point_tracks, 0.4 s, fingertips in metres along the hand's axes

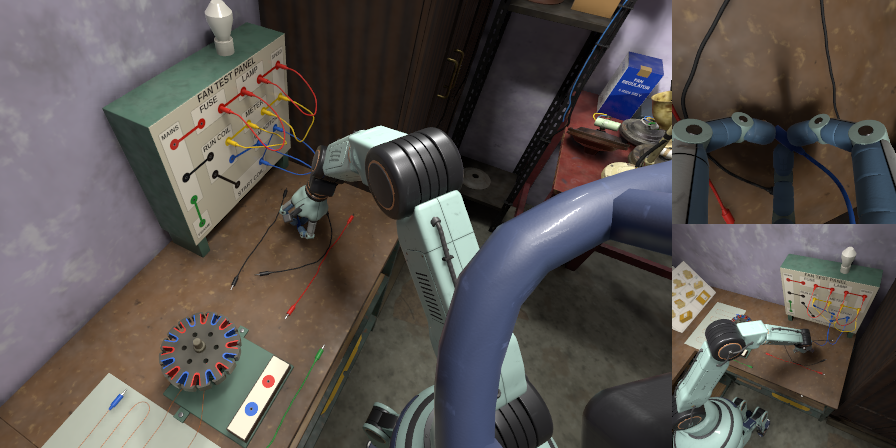R -102 4 1015, -37 53 76, -33 -84 43, 12, tips 0 -17 132, 11 6 132, -11 6 132. Base. Camera 852, 5 -63 -77
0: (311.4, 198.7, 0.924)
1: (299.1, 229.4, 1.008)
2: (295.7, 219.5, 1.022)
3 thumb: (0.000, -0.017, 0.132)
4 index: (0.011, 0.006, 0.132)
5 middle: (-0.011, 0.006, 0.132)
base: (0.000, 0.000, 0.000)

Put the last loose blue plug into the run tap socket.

0: (313.4, 201.9, 0.908)
1: (292.4, 224.4, 0.996)
2: (294.3, 218.2, 1.006)
3 thumb: (0.000, -0.015, 0.131)
4 index: (0.007, 0.004, 0.130)
5 middle: (-0.007, 0.004, 0.129)
